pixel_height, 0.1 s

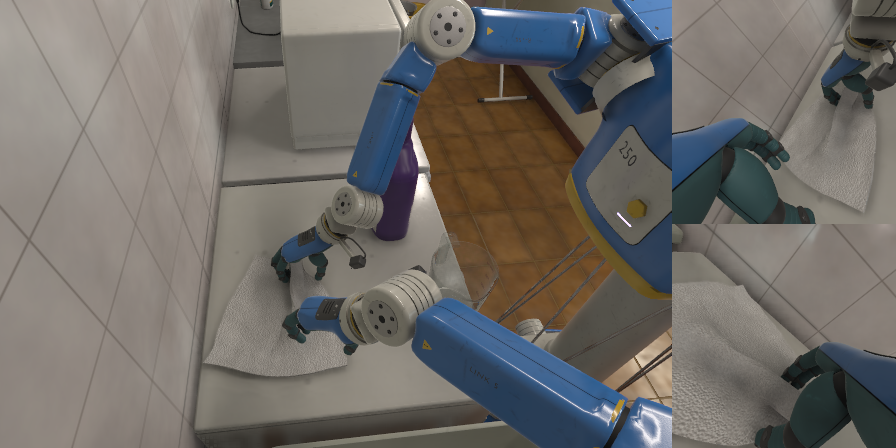R -74 734 502, -3 100 1, -100 -3 -1, 53, tips 15 13 124, 21 82 126, 4 81 125. L -18 616 299, 0 100 0, 93 1 -38, 60, tips 15 -9 124, 21 -84 125, 4 -84 125. Base. Camera 763, 0 75 66, 100 0 0

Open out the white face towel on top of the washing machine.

R300275027500500500503t500498500i500502500m500502500 L325339147500500500501t500500500i500500500m500500500 B500500500
